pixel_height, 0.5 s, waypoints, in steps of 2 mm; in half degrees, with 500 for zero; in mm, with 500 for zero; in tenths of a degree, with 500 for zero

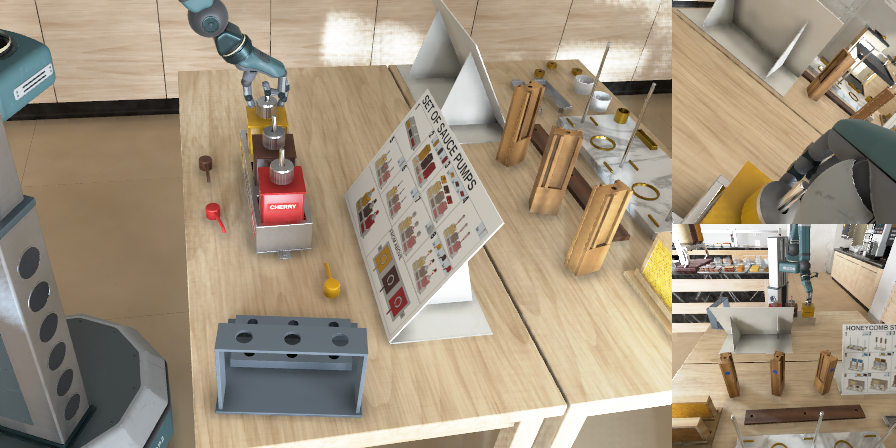R -98 753 1300, -1 100 8, 98 0 17, 30, tips 16 16 124, 14 77 125, 6 45 70. Base. Camera 1723, 4 64 77, 100 -7 0

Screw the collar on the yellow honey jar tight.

R265101485500500500481t480514500i519486500m500500499 B500500500
